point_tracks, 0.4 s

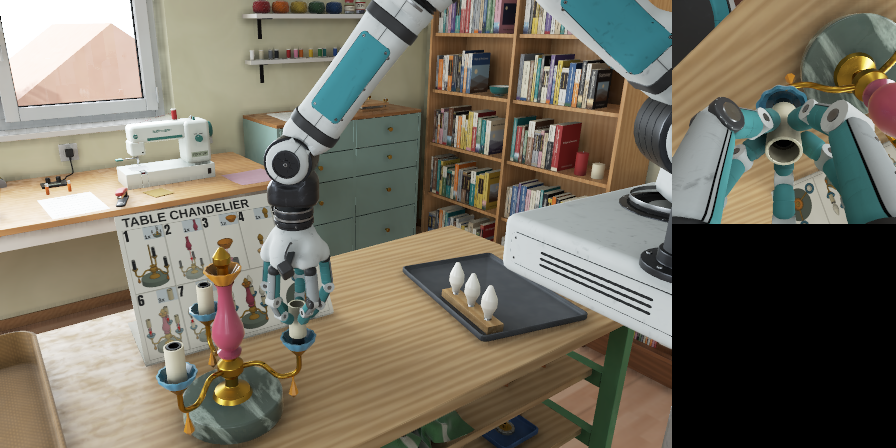R -63 141 891, 0 94 34, -54 -29 79, 23, tips 0 -19 145, 18 -6 146, 12 15 146, -12 16 146, -19 -6 146. Base. Camera 628, -1 -94 -34
0: (293.9, 241.1, 0.850)
1: (302.6, 315.7, 0.874)
2: (289.9, 304.8, 0.908)
3: (0.000, -0.019, 0.145)
4: (0.018, -0.006, 0.146)
5: (0.012, 0.015, 0.146)
6: (-0.012, 0.016, 0.146)
7: (-0.019, -0.006, 0.146)
base: (0.000, 0.000, 0.000)

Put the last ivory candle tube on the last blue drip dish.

0: (294.6, 249.5, 0.855)
1: (300.7, 321.5, 0.885)
2: (292.5, 314.3, 0.907)
3: (0.000, -0.014, 0.143)
4: (0.011, -0.002, 0.142)
5: (0.008, 0.009, 0.143)
6: (-0.008, 0.009, 0.142)
7: (-0.011, -0.003, 0.142)
